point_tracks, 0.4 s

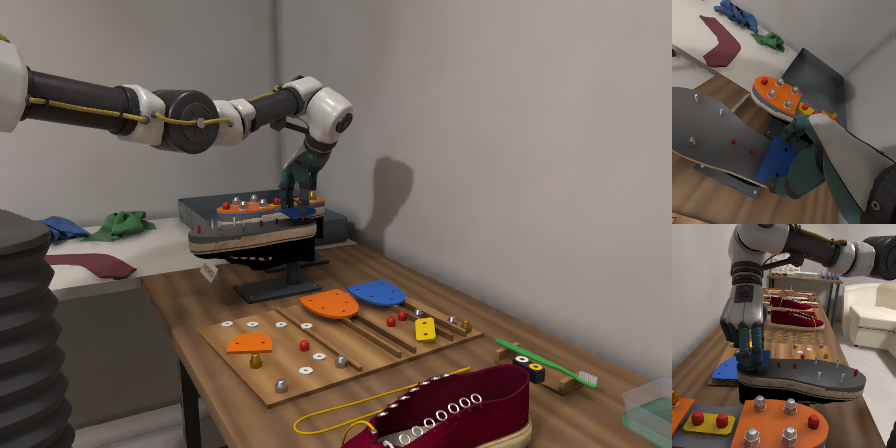R -87 -36 1174, -8 99 13, -47 -16 87, 58, tips 15 11 124, 24 84 125, 6 84 125, -10 42 57, -22 41 52. Base. Camera 418, -1 -97 -24
0: (298.0, 148.6, 1.158)
1: (301.6, 208.4, 1.140)
2: (286.5, 203.6, 1.208)
3: (0.015, 0.011, 0.124)
4: (0.024, 0.084, 0.125)
5: (0.006, 0.084, 0.125)
6: (-0.010, 0.042, 0.057)
7: (-0.022, 0.041, 0.052)
base: (0.000, 0.000, 0.000)

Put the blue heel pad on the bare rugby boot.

0: (298.9, 149.4, 1.159)
1: (301.0, 208.7, 1.147)
2: (288.7, 204.7, 1.203)
3: (0.016, 0.018, 0.124)
4: (0.024, 0.081, 0.125)
5: (0.006, 0.081, 0.125)
6: (-0.010, 0.041, 0.058)
7: (-0.021, 0.041, 0.052)
base: (0.000, 0.000, 0.001)
